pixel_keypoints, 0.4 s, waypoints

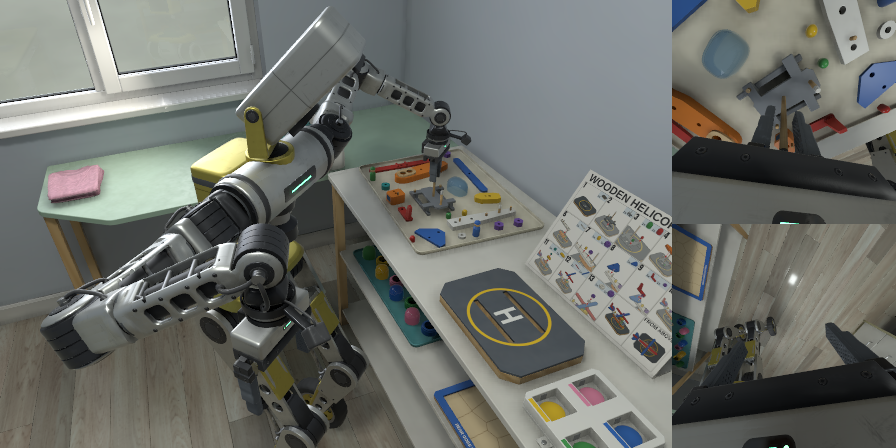R -78 210 721, 4 82 57, -49 51 -70, 110. L 314 -154 1627, 4 82 57, -48 51 -71, 26. Base. Camera 917, -4 -82 -57

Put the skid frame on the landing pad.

R434628500 L600375500596429506599425495 B500500500
